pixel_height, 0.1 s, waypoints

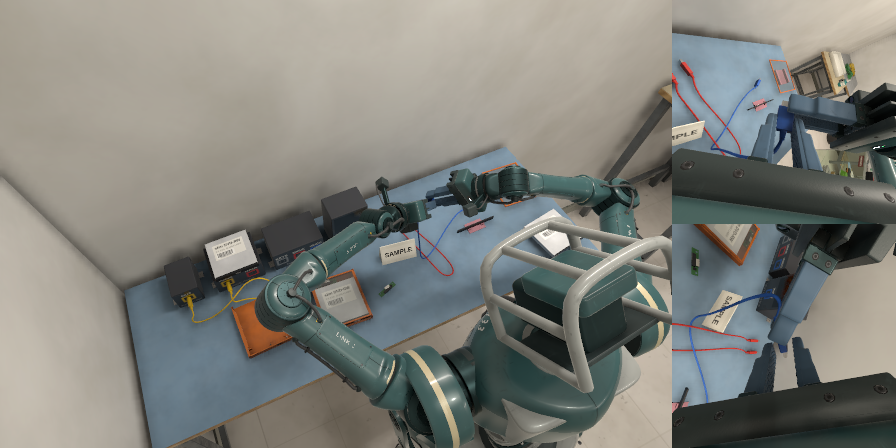R 216 916 679, -71 64 29, -59 -77 24, 23. L 196 920 658, 67 49 56, 71 -64 -29, 19. Base. Camera 1196, -3 83 55, 100 4 0

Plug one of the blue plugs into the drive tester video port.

R435197284500500500500 L426205276500499500481 B500500499
